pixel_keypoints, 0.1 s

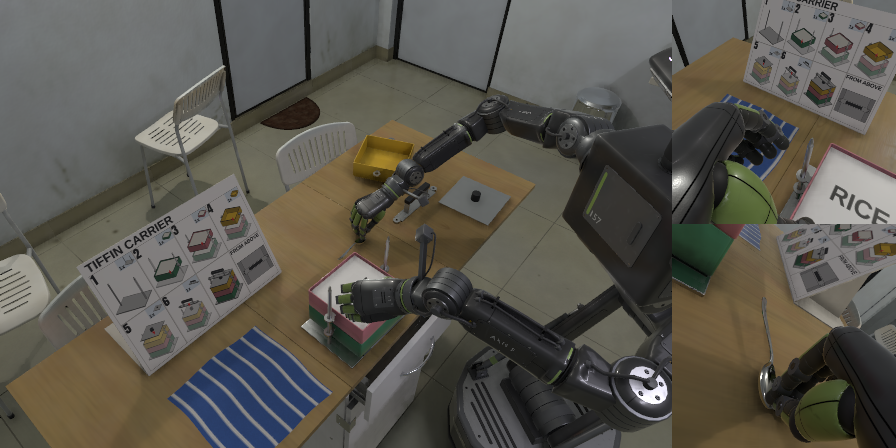R 79 29 1472, -28 79 55, -80 12 -59, 0, tips 14 49 121, 22 51 126, 5 50 125, -13 51 122, -27 53 109. L 62 132 993, -5 14 99, 99 -8 7, 65, tips 15 -7 124, 21 -87 125, 4 -87 125, -12 -87 122, -28 -89 109. Base. Camera 1058, 1 -72 -69

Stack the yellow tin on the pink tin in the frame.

R542463504532511504526513504t506530481i497477488m500489494r500501500l500500500 L538597500552595500507601500t499500500i499500500m500501500r500500500l500500500 B500500500
